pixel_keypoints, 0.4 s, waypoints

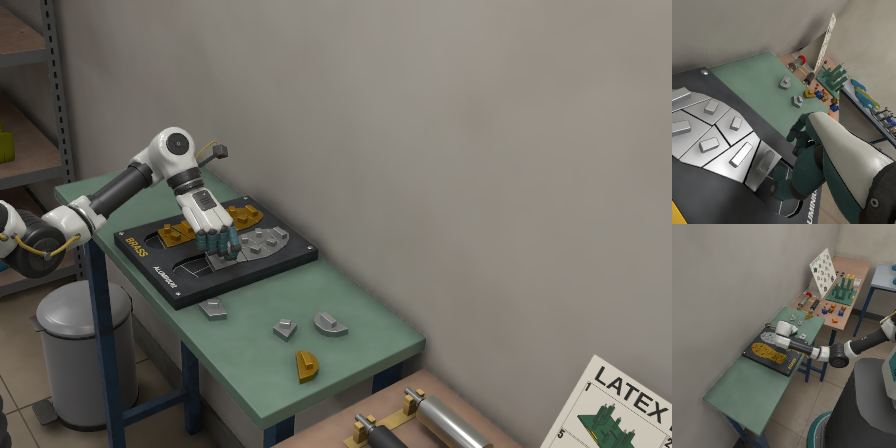R -229 63 1413, -3 88 47, 73 34 -60, 26, tips 16 19 107, 16 75 108, 7 44 72, -10 40 63, -21 39 58. Base. Camera 829, 7 -86 -50

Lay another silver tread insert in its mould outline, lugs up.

R375493451370575448390580461t500500500i500499500m500500501r500500503l500500502 B500500500
